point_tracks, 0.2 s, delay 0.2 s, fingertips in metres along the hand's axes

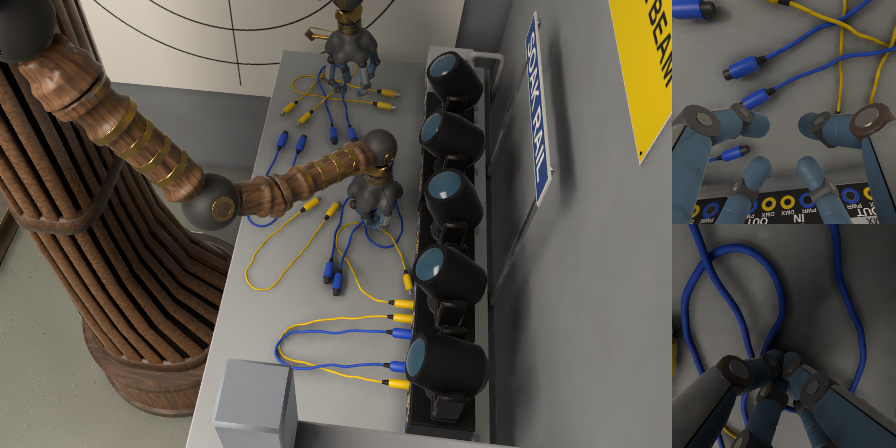R 94 -8 1671, 0 57 82, 49 72 -50, 5, tips 0 -11 182, 8 1 183, 1 13 182, -7 1 182. L 47 -376 1758, 7 59 80, -48 -69 55, 43, tips 0 32 179, 31 0 178, 0 -31 178, -31 0 179. Base. Camera 1391, 2 -57 -82
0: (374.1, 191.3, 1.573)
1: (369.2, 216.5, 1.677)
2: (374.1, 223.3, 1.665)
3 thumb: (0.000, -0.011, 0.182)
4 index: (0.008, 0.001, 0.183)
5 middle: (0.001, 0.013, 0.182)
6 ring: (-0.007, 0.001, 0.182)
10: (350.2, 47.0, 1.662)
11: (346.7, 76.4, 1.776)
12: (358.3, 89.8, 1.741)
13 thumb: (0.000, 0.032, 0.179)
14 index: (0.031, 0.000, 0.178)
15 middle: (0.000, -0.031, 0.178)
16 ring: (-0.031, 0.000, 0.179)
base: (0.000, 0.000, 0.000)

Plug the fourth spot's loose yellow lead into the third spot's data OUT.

0: (354.1, 189.0, 1.582)
1: (350.2, 215.0, 1.685)
2: (354.2, 220.6, 1.675)
3 thumb: (0.000, 0.006, 0.172)
4 index: (-0.015, 0.000, 0.171)
5 middle: (0.000, -0.010, 0.169)
6 ring: (0.015, 0.000, 0.170)
10: (350.4, 47.1, 1.662)
11: (346.9, 76.4, 1.776)
12: (358.5, 89.9, 1.742)
14 index: (0.032, 0.000, 0.179)
15 middle: (0.000, -0.032, 0.179)
16 ring: (-0.032, 0.000, 0.179)
